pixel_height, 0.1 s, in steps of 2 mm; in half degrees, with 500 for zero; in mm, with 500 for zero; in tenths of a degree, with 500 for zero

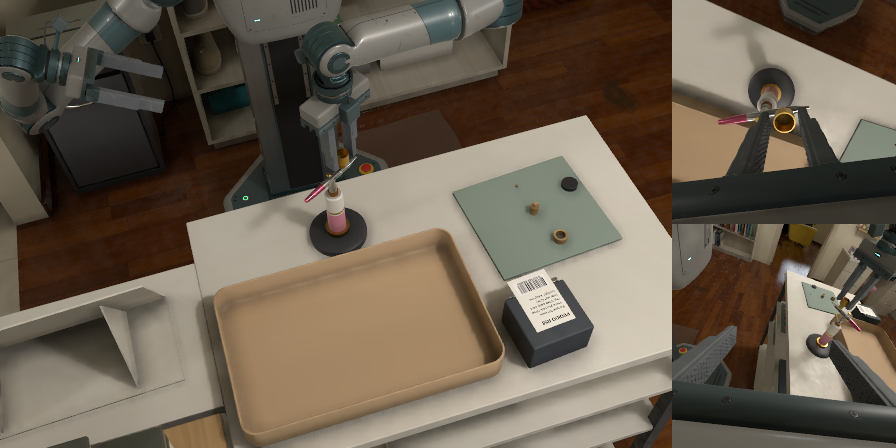R -434 1034 1139, 90 44 9, 20 -22 -95, 128. L -76 1095 989, 0 100 1, 69 -1 72, 38. Base. Camera 2189, -6 80 60, 100 8 0

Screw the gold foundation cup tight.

R156087577 L340155547500427500500 B500500500
